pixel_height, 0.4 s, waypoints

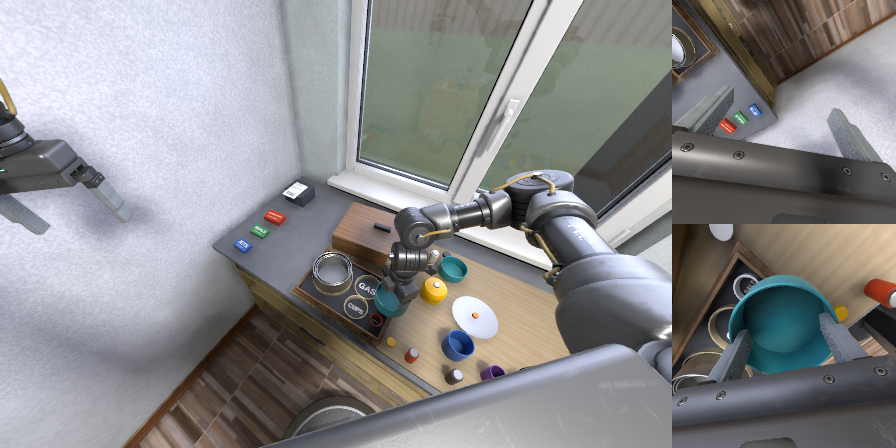R 176 655 319, 0 100 0, 37 0 -93, 79. L -414 257 257, 0 100 0, -98 0 -22, 110. Base. Camera 778, 0 72 69, 100 0 0

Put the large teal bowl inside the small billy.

R364276144500500500503 L080219521 B500500500
